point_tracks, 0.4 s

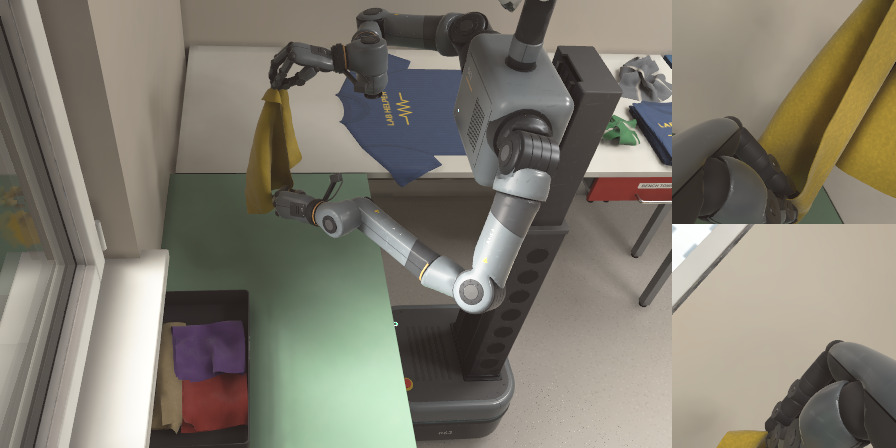R -134 -316 1486, -75 51 42, -65 -48 -59, 0, tips 16 38 124, 23 47 124, 6 48 124, -13 47 121. L -122 -83 1677, -15 -31 94, 99 -3 14, 0, tips 14 -42 124, 24 -50 125, 6 -50 126, -13 -48 121. Base. Camera 2133, 8 -69 -72
0: (315.0, 48.8, 1.435)
1: (278.5, 84.5, 1.492)
2: (272.2, 79.1, 1.480)
3: (0.016, 0.038, 0.124)
4: (0.023, 0.047, 0.124)
5: (0.006, 0.048, 0.124)
6: (-0.013, 0.047, 0.121)
10: (290.8, 203.4, 1.564)
11: (290.8, 190.1, 1.679)
12: (282.9, 190.2, 1.676)
13: (0.014, -0.042, 0.124)
14: (0.024, -0.050, 0.125)
15: (0.006, -0.050, 0.126)
16: (-0.013, -0.048, 0.121)
base: (0.000, 0.000, 0.000)

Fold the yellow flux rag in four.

0: (313.0, 47.7, 1.441)
1: (277.7, 84.5, 1.498)
2: (271.3, 79.2, 1.486)
3: (0.021, 0.070, 0.108)
4: (0.022, 0.029, 0.115)
5: (0.006, 0.039, 0.120)
6: (-0.012, 0.047, 0.121)
10: (290.6, 202.6, 1.547)
11: (289.8, 192.6, 1.663)
12: (281.8, 192.8, 1.660)
13: (0.021, -0.074, 0.108)
14: (0.022, -0.032, 0.116)
15: (0.006, -0.039, 0.120)
